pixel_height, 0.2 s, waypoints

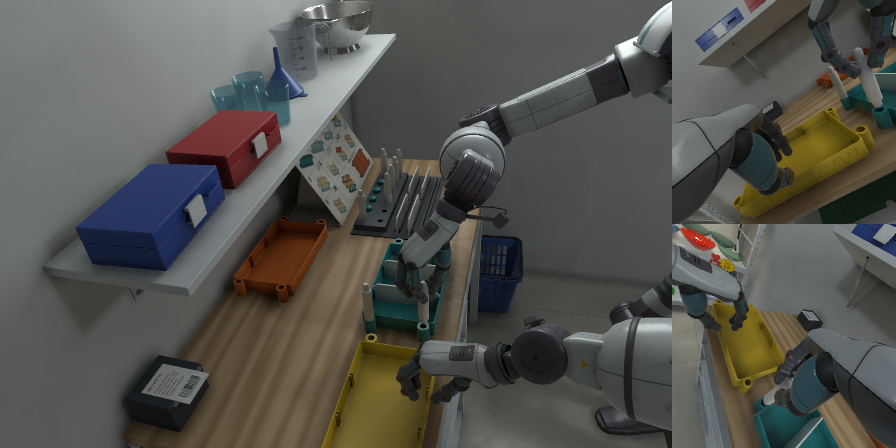R 102 733 815, -2 100 0, -93 -2 -37, 9, tips 22 42 153, 34 68 154, 8 75 155. L 76 794 608, -32 94 10, 90 34 -29, 20, tips 21 -38 153, 34 -78 155, 9 -79 155. Base. Camera 883, -6 55 83, 99 12 0

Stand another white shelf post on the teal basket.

R423296131502500501491t501523492i497491496m499487495 L426391089500500500501t500500500i500500499m500500500 B500500500
